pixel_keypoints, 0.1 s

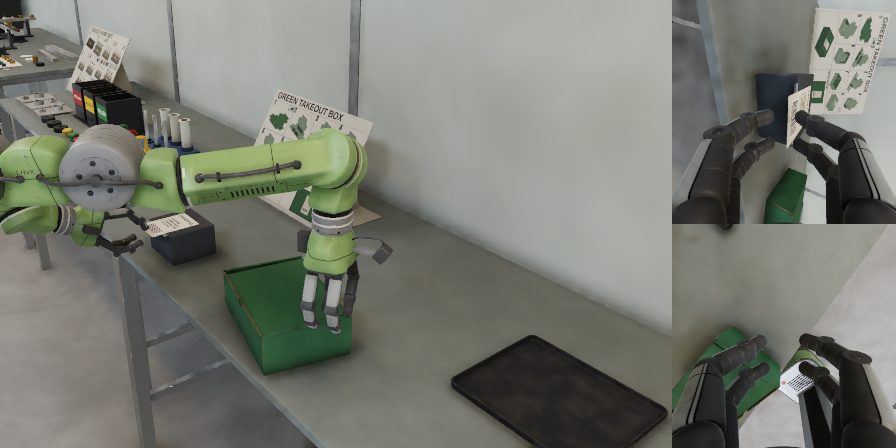R -8 140 1021, -1 91 42, -33 39 -86, 35, tips 18 -26 146, 18 25 146, -18 25 146, -18 -26 147. L -442 18 1462, 71 16 69, 35 -93 -15, 22, tips 19 19 147, 18 -19 146, -18 -19 147, -18 19 147. Base. Camera 1522, 1 -91 -42

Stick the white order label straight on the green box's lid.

R495531500501620502488649498t500500500i500501501m500501500r500500500 L256497506311494506304525506t500500500i500500500m500500500r500500500 B500500500
